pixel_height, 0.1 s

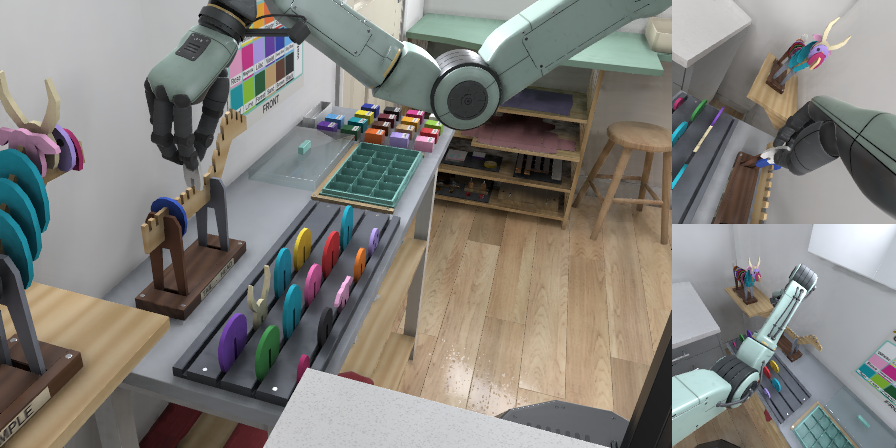R -188 349 791, -13 99 4, -53 -4 -85, 2, tips 19 45 148, 30 65 150, 8 65 150, -13 52 68. Base. Camera 580, 2 50 87, 100 -3 0

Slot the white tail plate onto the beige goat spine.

R167158231500488501498t501511497i499496499m500495498r500499500 B500500500
